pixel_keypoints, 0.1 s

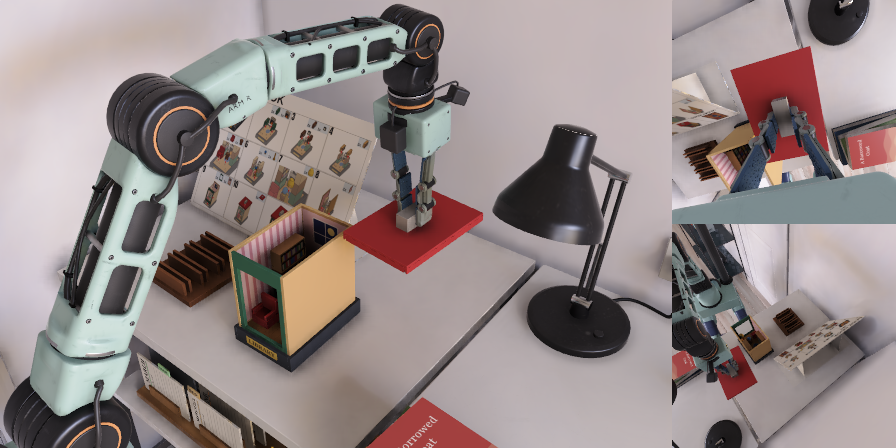R 120 -26 1048, 9 78 62, 70 39 -59, 23. Base. Camera 817, -3 -82 -57

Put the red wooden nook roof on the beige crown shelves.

R544363483542462476552469490 B500500500
